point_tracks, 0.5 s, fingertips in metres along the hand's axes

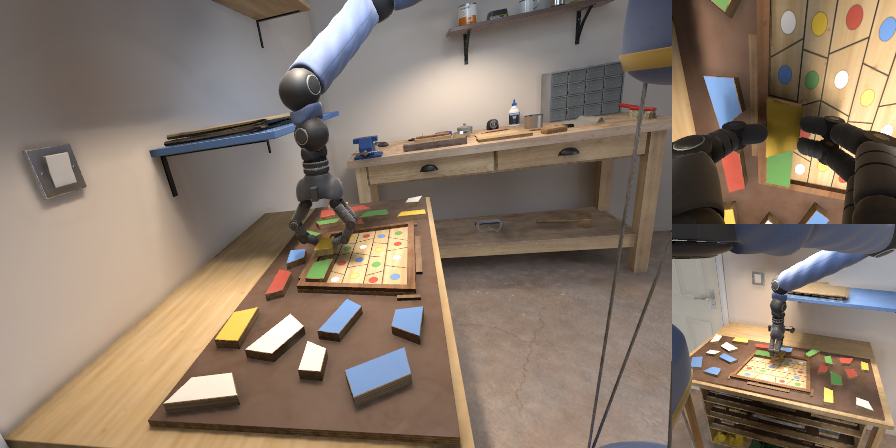R -23 47 868, 12 94 33, 97 -4 -22, 35, tips 0 -31 159, 15 27 161, -15 27 160. Base. Camera 388, -16 -93 -32
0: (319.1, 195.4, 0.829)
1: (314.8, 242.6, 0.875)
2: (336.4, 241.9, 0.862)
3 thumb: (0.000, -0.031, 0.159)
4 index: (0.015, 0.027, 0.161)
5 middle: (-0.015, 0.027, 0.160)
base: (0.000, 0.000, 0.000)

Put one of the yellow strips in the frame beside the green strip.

0: (318.8, 199.0, 0.831)
1: (317.4, 245.7, 0.875)
2: (333.2, 245.3, 0.866)
3 thumb: (0.000, -0.024, 0.156)
4 index: (0.015, 0.022, 0.159)
5 middle: (-0.015, 0.021, 0.158)
